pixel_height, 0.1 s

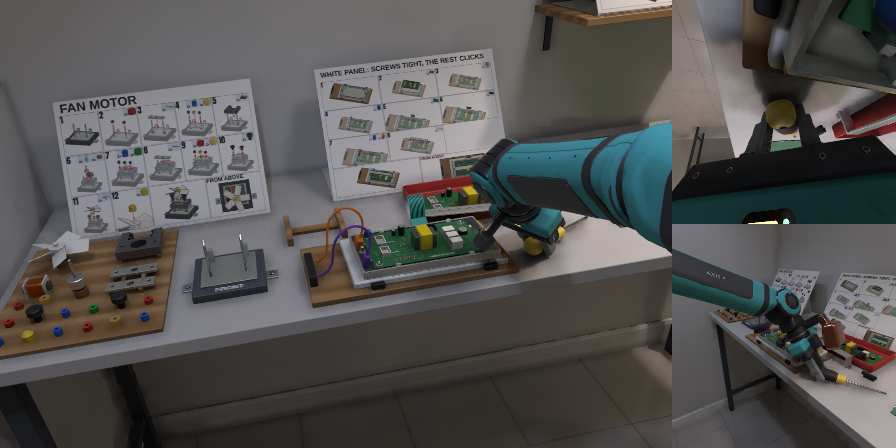R 327 548 836, 44 82 36, -64 0 77, 31. Camera 566, -4 50 87, 100 8 0

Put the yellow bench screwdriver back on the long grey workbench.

R538242019500500500519
